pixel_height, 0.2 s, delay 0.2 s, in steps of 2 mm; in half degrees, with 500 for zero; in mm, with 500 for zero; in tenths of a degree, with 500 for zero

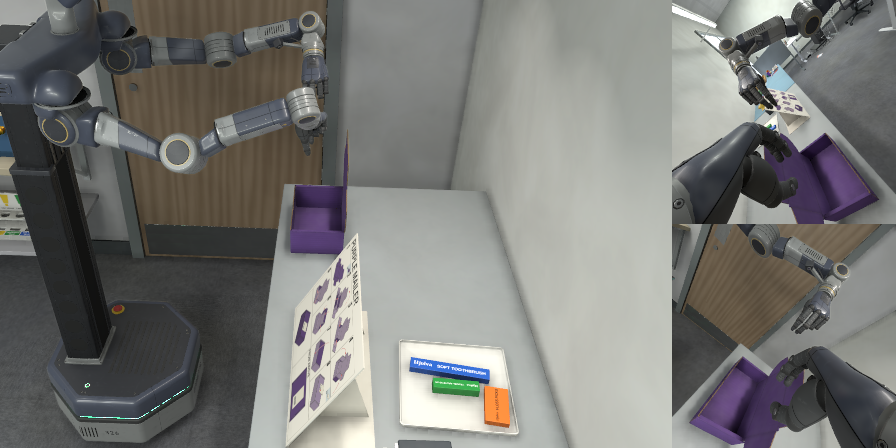R -42 834 1465, 11 98 17, 0 -17 99, 30, tips 15 24 124, 23 69 126, 7 69 125, -10 40 66, -21 40 59. L -40 835 1699, 10 98 -17, 0 17 98, 29, tips 15 -25 124, 24 -69 125, 7 -69 125, -10 -40 66, -22 -40 59. Base. Camera 2001, 2 60 80, 100 -4 0

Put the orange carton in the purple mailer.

R307144583500500500501t500500500i500500500m500500500r500500500l499500499 L310104583500500500499t500500500i500500500m500500500r500500500l500500500 B517472518
